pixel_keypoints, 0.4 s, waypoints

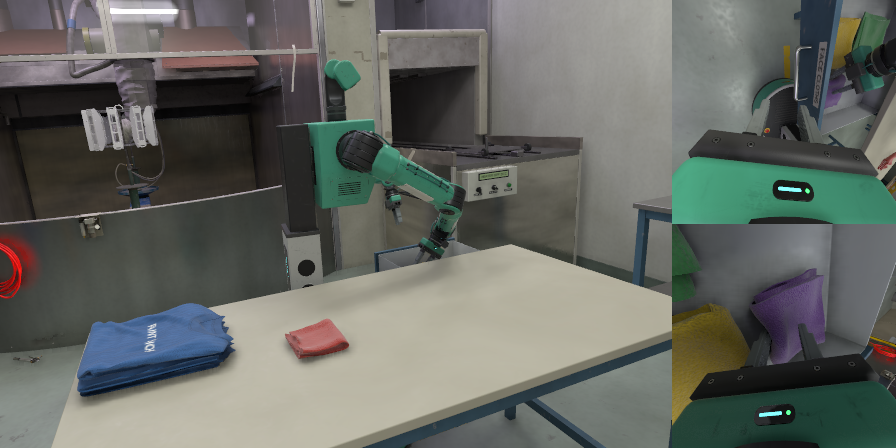R 370 190 1998, -53 84 7, -79 -46 -41, 42. L 309 -12 2213, 21 96 -18, 9 -20 -98, 42. Base. Camera 1383, -7 -97 -23

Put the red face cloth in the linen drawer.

R600516500592555501582548501 L556460500 B500500500
